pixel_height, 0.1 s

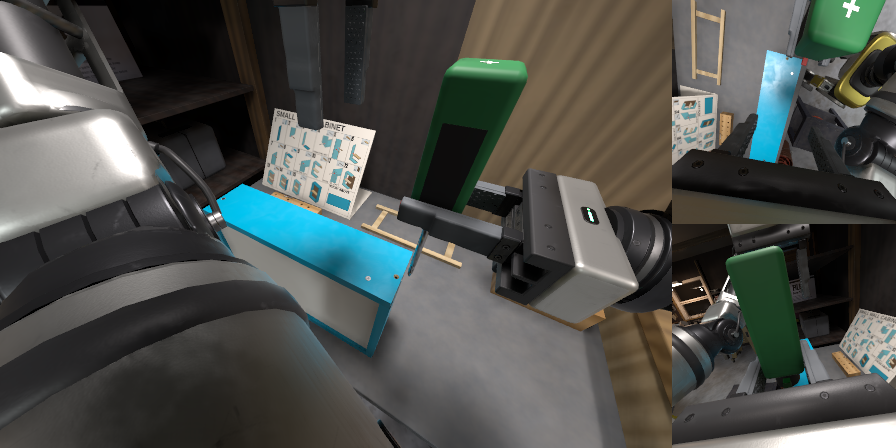R 79 125 166, -86 0 51, 51 0 86, 42. L -1 62 229, 1 100 -2, -50 -1 -87, 71. Base. Head 50 44. Camera 543, 0 70 72, 100 0 0

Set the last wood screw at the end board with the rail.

R474210414500503500490 L311092481500500501500 B500500500
